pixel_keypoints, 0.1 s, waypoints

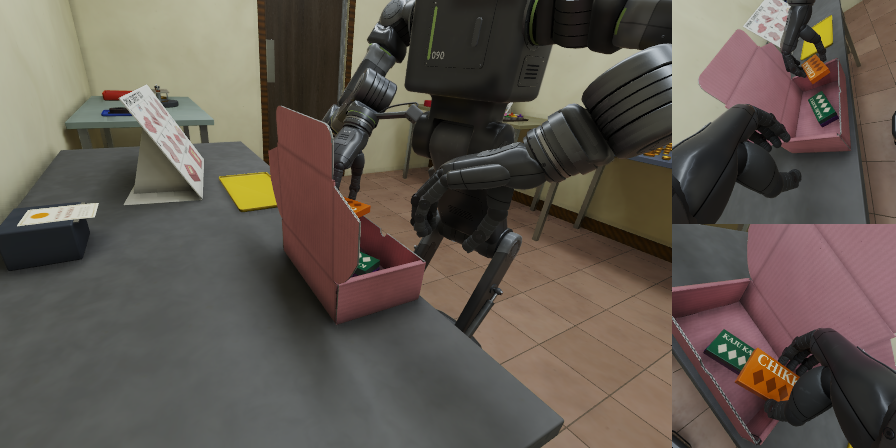R 12 -47 667, -5 90 44, -61 32 -72, 47, tips 15 13 124, 21 75 125, 4 75 125, -12 74 122, -27 71 109. L 149 11 440, -20 84 51, 80 44 -41, 39, tips 15 -20 125, 21 -74 126, 4 -74 125, -13 -74 122, -27 -77 110. Base. Camera 1143, 5 -90 -43

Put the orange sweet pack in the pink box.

R515390457519478454502490467t499513499i500494499m500497499r499497499l500500500 L650379502632523504593496500t500500500i500500500r500500500l500501500 B500501500
